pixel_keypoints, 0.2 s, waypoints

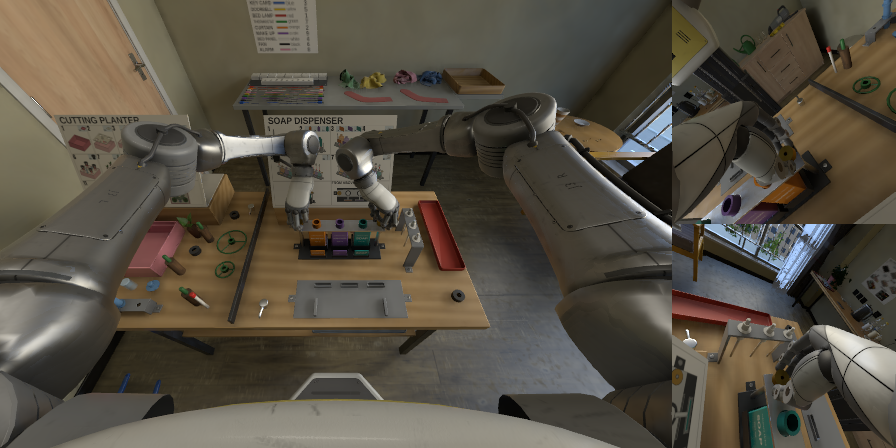R 143 -10 716, 0 63 77, 80 46 -38, 20, tips 16 33 134, 25 69 135, 6 69 135, -11 43 68. L -119 -9 716, 2 64 77, 13 -76 63, 19, tips 16 -33 134, 26 -69 135, 6 -69 135, -11 -44 66. Base. Head 0 50. Camera 689, 0 -64 -77

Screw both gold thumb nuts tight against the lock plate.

R550452500543490500544498500t501517495i499492498m500492497r500501495 L457453499466493487459496511t501484495i498509498m500508497r500499495 B500500500 E500500
